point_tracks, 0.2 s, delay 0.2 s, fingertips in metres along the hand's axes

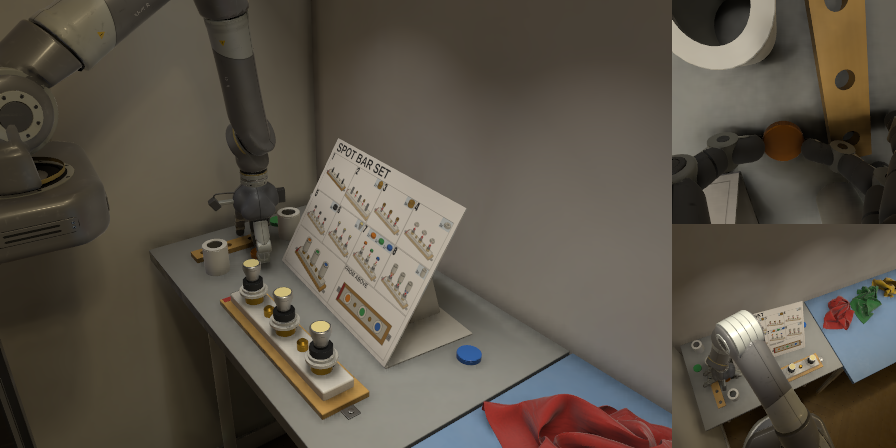R -175 62 1349, 0 88 48, -28 -46 84, 34, tips 0 -31 158, 30 108 169, 0 27 160, -30 109 169. Camera 664, -2 -90 -45
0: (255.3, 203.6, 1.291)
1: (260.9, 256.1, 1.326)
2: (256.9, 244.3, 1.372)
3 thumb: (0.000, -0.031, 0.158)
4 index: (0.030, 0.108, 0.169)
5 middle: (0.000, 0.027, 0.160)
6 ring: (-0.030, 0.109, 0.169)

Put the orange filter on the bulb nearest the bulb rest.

0: (253.9, 187.2, 1.272)
1: (259.1, 239.4, 1.313)
2: (256.2, 231.1, 1.346)
3 thumb: (0.000, -0.026, 0.156)
4 index: (0.030, 0.098, 0.175)
5 middle: (0.000, 0.018, 0.156)
6 ring: (-0.030, 0.101, 0.174)
